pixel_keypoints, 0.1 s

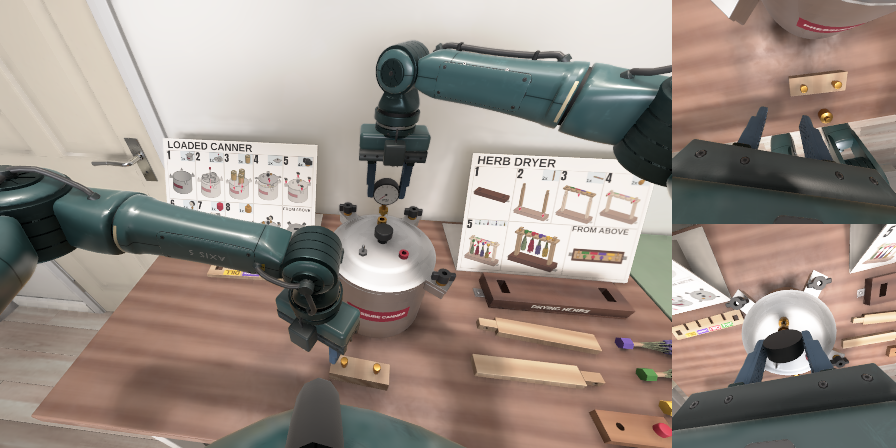R 98 -65 524, 1 75 66, 100 6 -8, 48. L -26 199 443, 0 76 65, 86 33 -39, 45. Base. Camera 568, 0 -76 -65

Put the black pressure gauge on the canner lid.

R558360504534448502564451504 L480618500 B500500500
